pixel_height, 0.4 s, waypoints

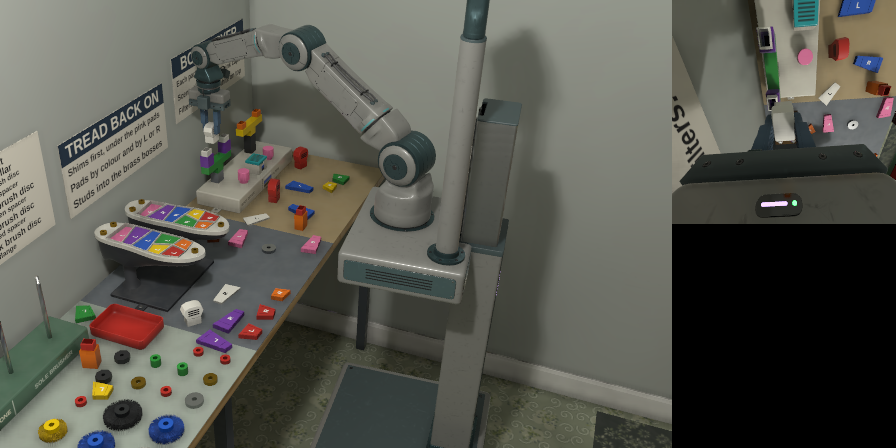R -340 920 2023, 0 100 -1, 94 0 -34, 26. Base. Camera 1174, 2 52 85, 100 -3 0

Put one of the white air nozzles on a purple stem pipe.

R211134233500500501474 B499500500
